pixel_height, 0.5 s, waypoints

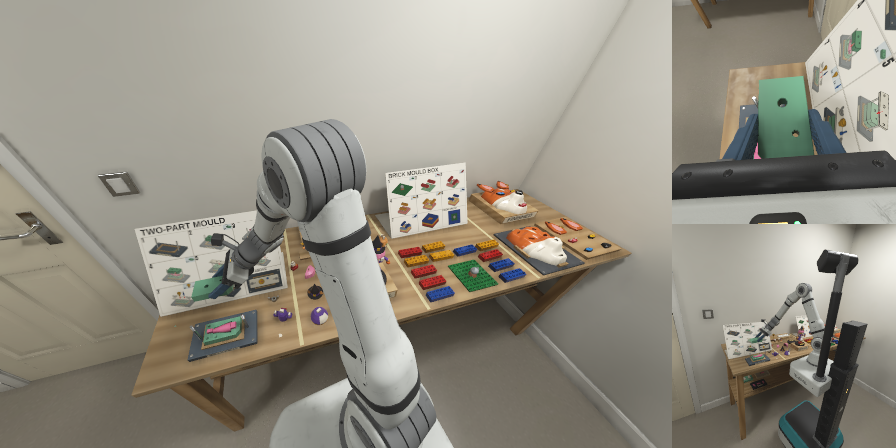R -343 539 387, -73 66 -20, -26 0 97, 54. Base. Camera 715, 0 63 78, 100 0 0

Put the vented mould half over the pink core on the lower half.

R218319089500500499494 B500500500
